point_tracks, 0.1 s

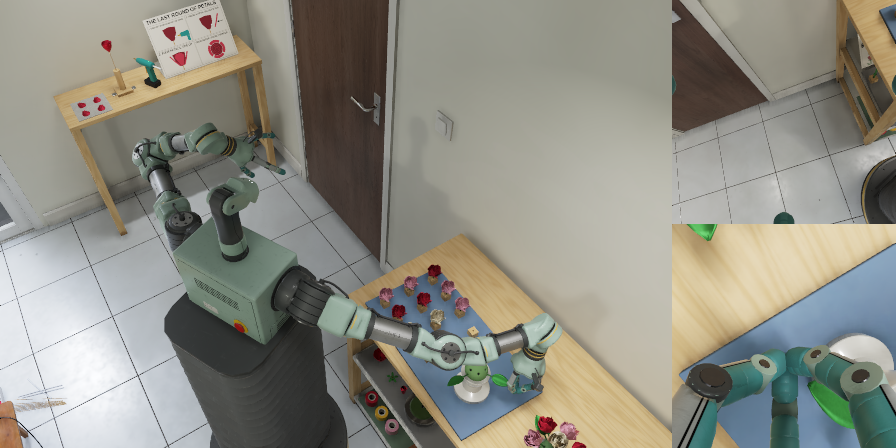R 525 476 1677, -11 81 57, -86 -37 35, 0, tips 0 -6 147, 7 4 147, -7 4 147. L -216 -201 1832, 65 18 74, 59 49 -65, 142, tips 0 82 147, 71 -41 147, -71 -41 147. Base. Camera 1708, -4 -67 -74
0: (528.9, 359.3, 1.608)
1: (519.6, 388.9, 1.673)
2: (512.9, 385.7, 1.680)
3: (0.000, -0.006, 0.147)
4: (0.007, 0.004, 0.147)
5: (-0.007, 0.004, 0.147)
10: (237.3, 149.1, 1.744)
11: (280.3, 170.5, 1.780)
12: (254.0, 149.3, 1.885)
13: (0.000, 0.082, 0.147)
14: (0.071, -0.041, 0.147)
15: (-0.071, -0.041, 0.147)
base: (0.000, 0.000, 0.000)

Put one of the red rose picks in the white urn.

0: (526.5, 358.4, 1.610)
1: (517.2, 388.0, 1.676)
2: (510.5, 384.8, 1.683)
3: (0.000, -0.002, 0.146)
4: (0.003, 0.002, 0.144)
5: (-0.001, 0.001, 0.144)
